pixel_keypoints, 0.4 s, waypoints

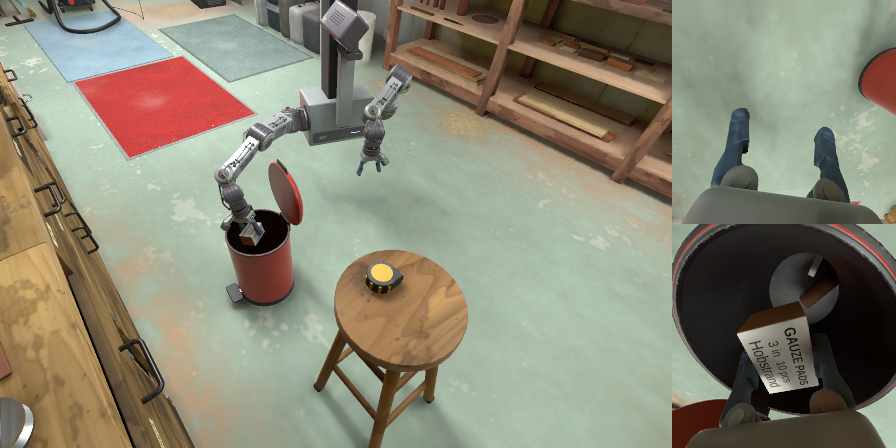R -326 27 1387, 20 73 65, -92 -8 38, 57. L 134 -218 1474, -3 69 72, -95 21 -24, 72. Base. Camera 1381, 3 -69 -72

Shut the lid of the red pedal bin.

R403474500425510498405508502 L535382500 B500500500
